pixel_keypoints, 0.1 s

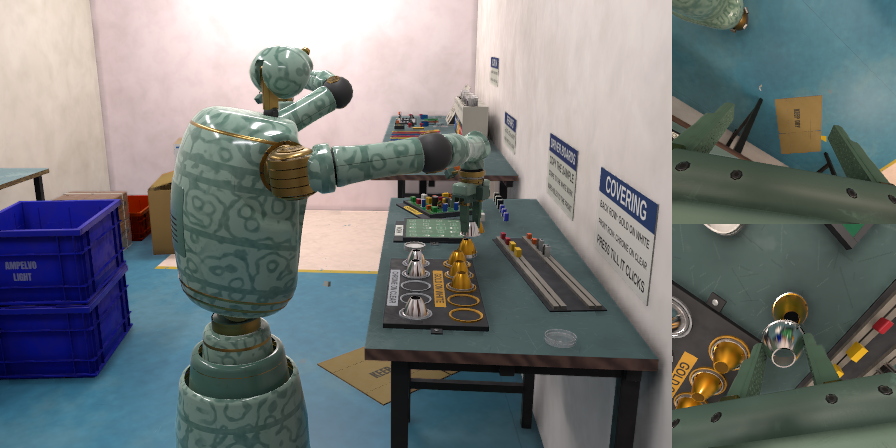R 361 5 1770, 3 97 25, 70 -19 69, 43. L -173 -288 2194, 2 97 26, -33 -24 91, 110. Base. Camera 564, -2 -97 -26

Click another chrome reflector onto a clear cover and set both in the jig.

R641439470633509472645503469 L446316500443367500453374500 B500500500
